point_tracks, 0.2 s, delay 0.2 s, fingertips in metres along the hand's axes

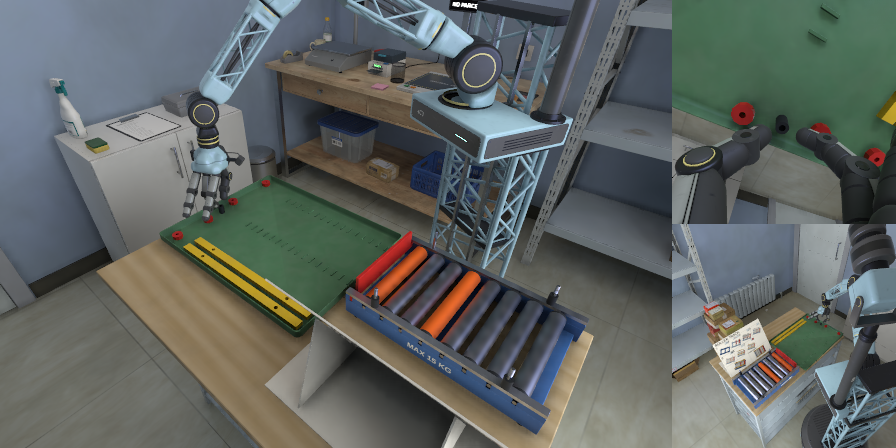R -366 -82 1204, -1 83 56, -27 54 -80, 27, tips 0 -26 176, 30 123 159, 0 24 177, -30 125 157. Base. Camera 715, 0 -80 -60
0: (211.4, 161.7, 1.137)
1: (221.8, 193.3, 1.223)
2: (214.1, 200.6, 1.185)
3 thumb: (0.000, -0.026, 0.176)
4 index: (0.030, 0.123, 0.159)
5 middle: (0.000, 0.024, 0.177)
6 ring: (-0.030, 0.125, 0.157)
base: (0.000, 0.000, 0.000)

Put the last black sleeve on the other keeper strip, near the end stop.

0: (213.1, 169.2, 1.152)
1: (223.2, 199.9, 1.238)
2: (215.6, 207.3, 1.200)
3 thumb: (0.000, -0.026, 0.175)
4 index: (0.030, 0.125, 0.156)
6 ring: (-0.030, 0.124, 0.157)
